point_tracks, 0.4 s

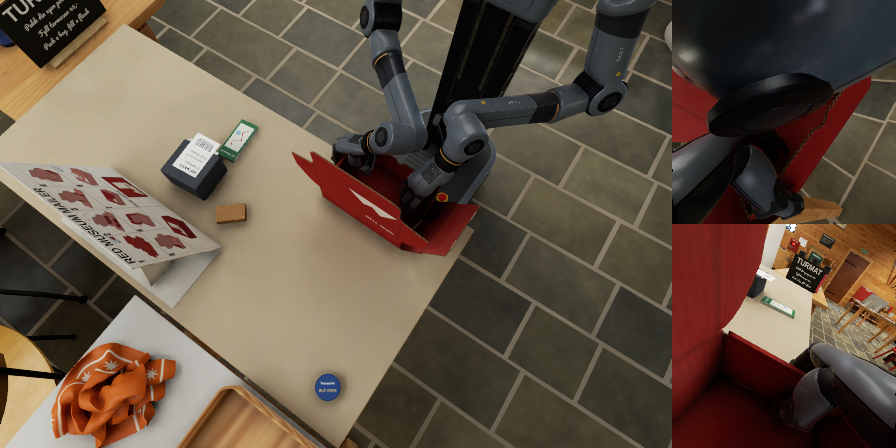R 24 -154 1125, -7 47 88, -77 -59 25, 6, tips 16 35 122, 24 57 124, 6 58 124, -14 62 120. L 215 -86 1075, 13 29 95, 82 -57 7, 56, tips 17 -10 124, 27 -83 125, 6 -84 124, -16 -83 121. Base. Camera 1821, -4 -35 -93
0: (348.3, 137.8, 1.019)
1: (347.6, 169.2, 1.121)
2: (340.2, 163.9, 1.128)
3: (0.016, 0.035, 0.122)
4: (0.024, 0.057, 0.124)
5: (0.006, 0.058, 0.124)
6: (-0.014, 0.062, 0.120)
10: (420.9, 170.9, 0.961)
11: (429.4, 181.7, 1.077)
12: (405.8, 198.4, 1.072)
13: (0.017, -0.010, 0.124)
14: (0.027, -0.083, 0.125)
15: (0.006, -0.084, 0.124)
16: (-0.016, -0.083, 0.121)
base: (0.000, 0.000, 0.000)

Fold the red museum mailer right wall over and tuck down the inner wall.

0: (343.9, 127.4, 0.973)
1: (347.8, 163.3, 1.072)
2: (336.0, 155.5, 1.083)
3: (0.016, 0.026, 0.122)
4: (0.025, 0.067, 0.124)
5: (0.006, 0.068, 0.124)
6: (-0.015, 0.071, 0.121)
10: (420.9, 170.9, 0.961)
11: (429.4, 181.7, 1.077)
12: (405.8, 198.3, 1.072)
13: (0.017, -0.011, 0.124)
14: (0.027, -0.084, 0.125)
16: (-0.016, -0.084, 0.121)
base: (0.000, 0.000, 0.001)
